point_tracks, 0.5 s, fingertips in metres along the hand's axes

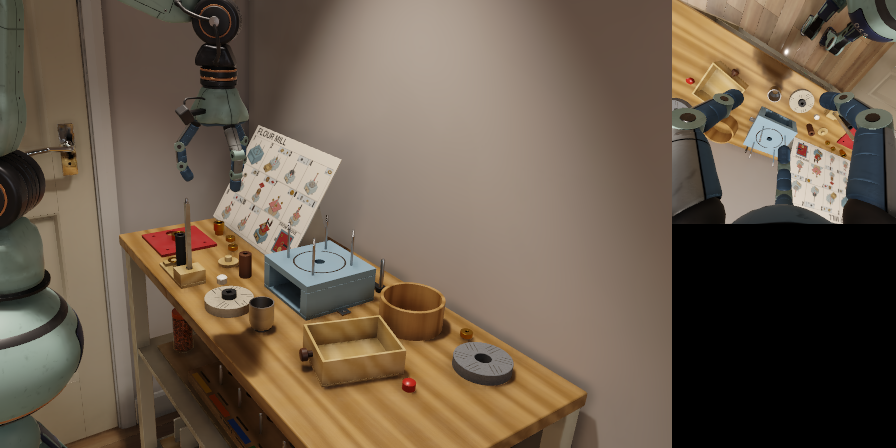R -200 -86 1034, -6 93 35, -57 -32 76, 93, tips 0 -58 147, 46 26 147, -46 26 147. Base. Camera 641, 5 -93 -36
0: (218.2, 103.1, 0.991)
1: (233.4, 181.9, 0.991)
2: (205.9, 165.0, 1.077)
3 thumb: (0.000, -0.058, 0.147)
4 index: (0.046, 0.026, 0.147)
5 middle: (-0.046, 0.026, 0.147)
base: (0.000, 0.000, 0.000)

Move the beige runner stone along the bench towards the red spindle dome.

0: (222.0, 147.2, 1.081)
1: (231.7, 216.3, 1.096)
2: (214.5, 203.4, 1.154)
3 thumb: (0.000, -0.041, 0.147)
4 index: (0.030, 0.017, 0.147)
5 middle: (-0.030, 0.017, 0.147)
